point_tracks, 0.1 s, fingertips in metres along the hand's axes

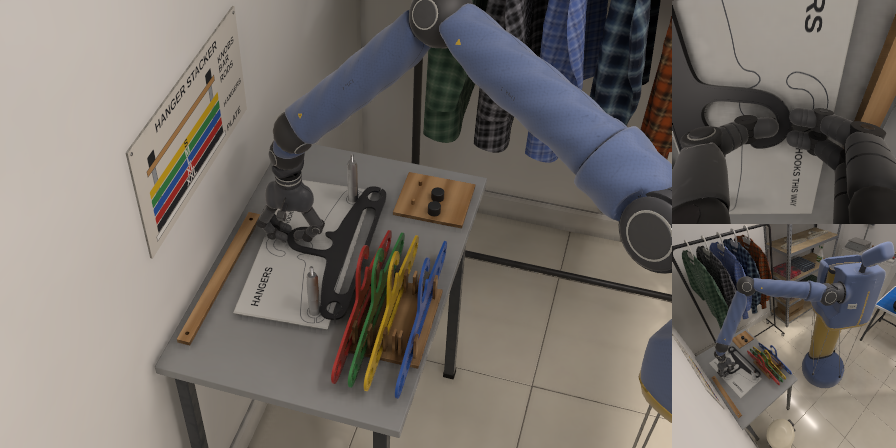R -104 29 2397, 1 70 71, -97 -18 19, 11, tips 0 -18 159, 15 16 160, -15 14 160. Base. Camera 2504, -3 -71 -71
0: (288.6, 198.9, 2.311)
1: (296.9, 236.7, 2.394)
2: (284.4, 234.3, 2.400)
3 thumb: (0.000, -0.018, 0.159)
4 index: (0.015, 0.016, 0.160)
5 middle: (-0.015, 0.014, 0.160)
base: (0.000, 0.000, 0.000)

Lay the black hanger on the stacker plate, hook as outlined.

0: (290.8, 196.4, 2.305)
1: (294.6, 233.9, 2.390)
2: (286.5, 232.1, 2.393)
3 thumb: (0.000, -0.009, 0.154)
4 index: (0.015, 0.008, 0.157)
5 middle: (-0.015, 0.006, 0.156)
